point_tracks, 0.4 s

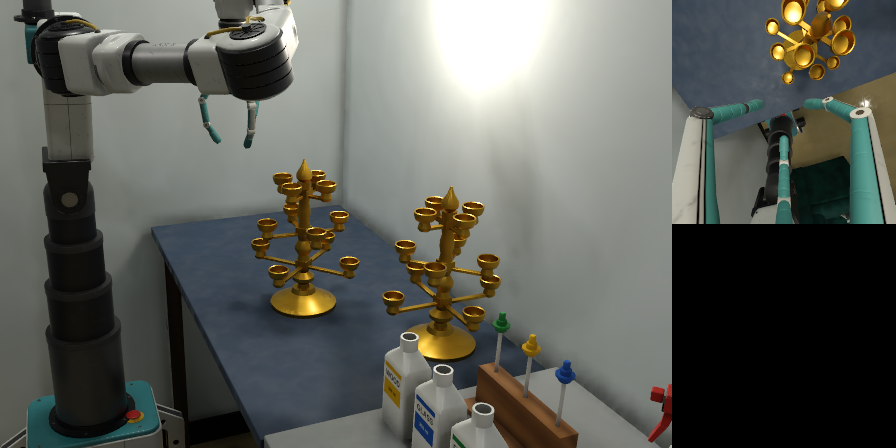R -200 -176 1510, -1 93 36, -48 31 -82, 69, tips 0 -41 199, 36 20 199, -35 21 200. Base. Camera 719, 2 -94 -35
0: (235.0, 77.8, 1.467)
1: (249.9, 132.2, 1.547)
2: (224.0, 141.6, 1.473)
3: (0.000, -0.041, 0.199)
4: (0.036, 0.020, 0.199)
5: (-0.035, 0.021, 0.200)
base: (0.000, 0.000, 0.000)

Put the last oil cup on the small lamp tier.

0: (225.8, 79.1, 1.454)
1: (240.7, 134.1, 1.533)
2: (214.0, 143.3, 1.460)
4: (0.036, 0.021, 0.200)
5: (-0.036, 0.021, 0.200)
